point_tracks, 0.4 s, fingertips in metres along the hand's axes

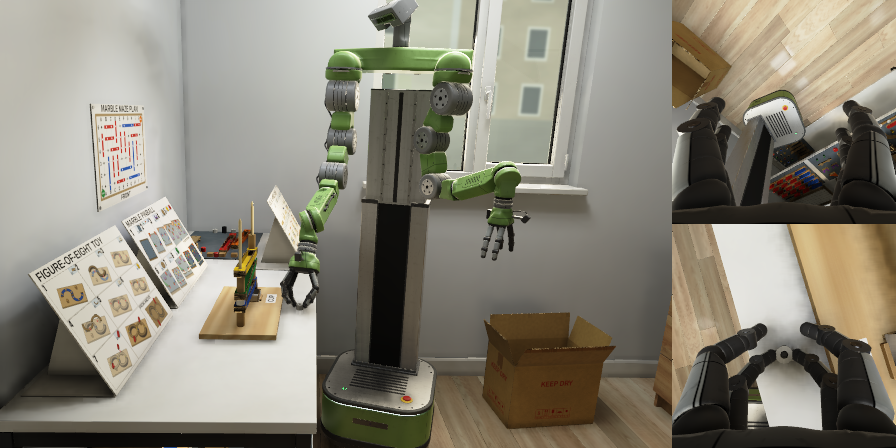R -112 233 1485, -14 96 -26, -97 -8 21, 36, tips 18 -26 147, 18 26 146, -18 16 149, -18 -16 149. L 539 90 1643, -4 97 22, -63 15 -76, 126, tips 18 74 147, 18 -74 147, -18 -74 147, -18 74 147. Base. Camera 1350, 4 -97 -22
0: (303.9, 261.5, 1.516)
1: (306.7, 301.5, 1.479)
2: (288.9, 299.4, 1.491)
3 thumb: (0.018, -0.026, 0.147)
4 index: (0.018, 0.026, 0.146)
5 middle: (-0.018, 0.016, 0.149)
6 ring: (-0.018, -0.016, 0.149)
10: (500.7, 214.8, 1.617)
11: (488.1, 254.4, 1.587)
12: (504.8, 246.0, 1.699)
13 thumb: (0.018, 0.074, 0.147)
14 index: (0.018, -0.074, 0.147)
15 middle: (-0.018, -0.074, 0.147)
16 ring: (-0.018, 0.074, 0.147)
base: (0.000, 0.000, 0.000)

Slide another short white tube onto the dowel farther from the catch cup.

0: (304.0, 262.2, 1.516)
1: (306.8, 302.3, 1.479)
2: (289.0, 300.1, 1.491)
3 thumb: (0.018, -0.025, 0.146)
4 index: (0.018, 0.026, 0.147)
5 middle: (-0.018, 0.027, 0.149)
6 ring: (-0.018, -0.027, 0.148)
10: (500.7, 214.8, 1.617)
11: (488.2, 254.3, 1.588)
12: (504.8, 245.9, 1.699)
